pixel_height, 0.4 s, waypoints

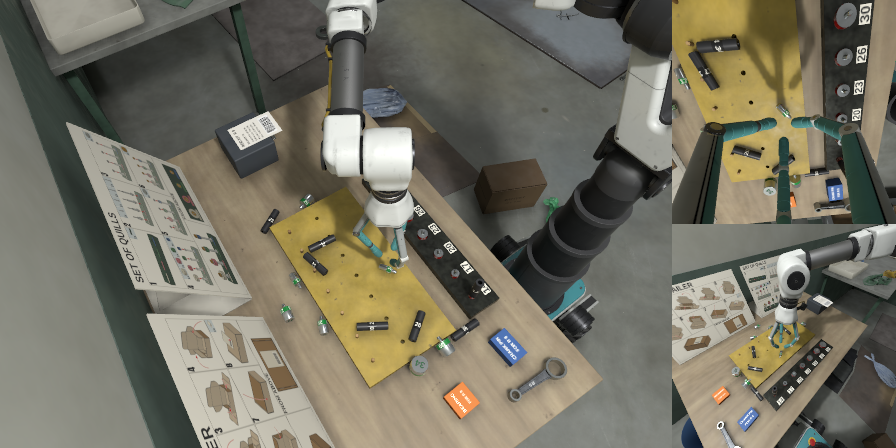R 74 846 412, 5 99 -9, 99 -6 -11, 25, tips 0 -19 200, 16 9 199, -16 9 199. Base. Camera 946, -3 87 50, 100 4 0

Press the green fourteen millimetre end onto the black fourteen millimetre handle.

R383261053511536504501t500500500i500500500m500500500 B500500500
